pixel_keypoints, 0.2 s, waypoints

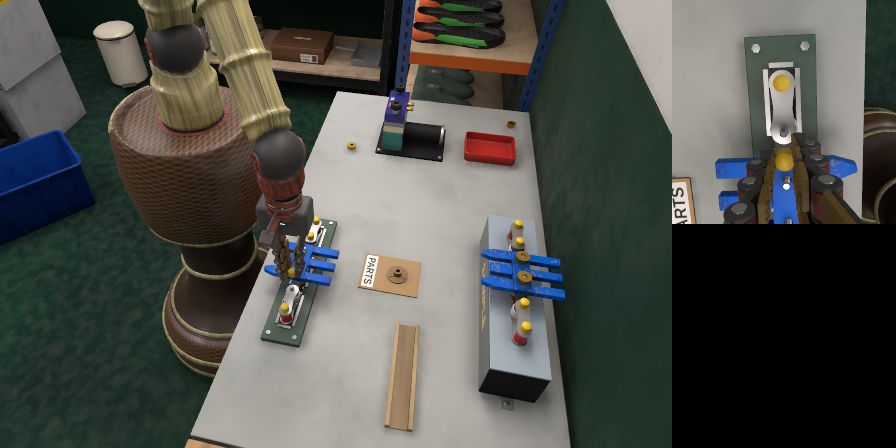R -88 85 918, 1 70 71, -98 -15 16, 13. Base. Camera 1623, 0 -70 -72

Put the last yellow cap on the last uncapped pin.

R449509498459573500449569497 B500500500
